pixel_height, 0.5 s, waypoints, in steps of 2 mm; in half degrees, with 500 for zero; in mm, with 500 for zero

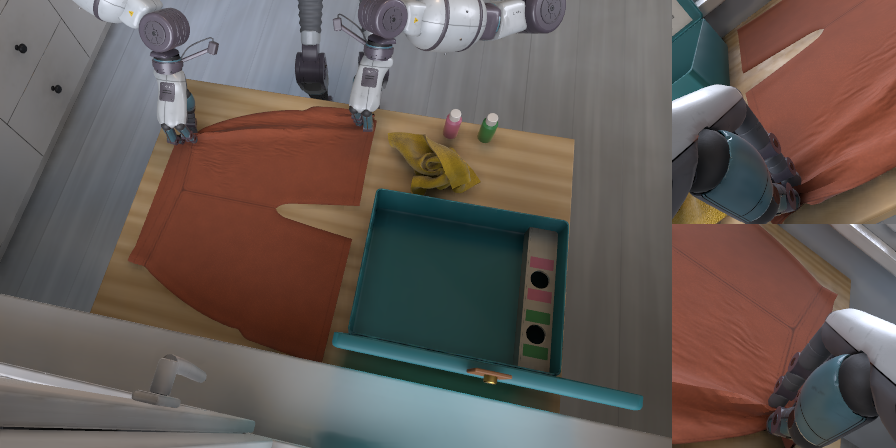R -400 1091 682, 0 100 -2, -18 -1 -98, 0, tips 23 46 154, 30 67 156, 4 63 154. L 21 1091 711, 0 100 -1, 18 1 98, 0, tips 21 -46 154, 31 -62 155, 5 -61 154. Camera 1873, -4 93 37, 100 4 0

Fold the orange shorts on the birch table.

R185129404500500500500t503539482i498475488m502489494 L362110416500500500500t505463483i497525488m501510494
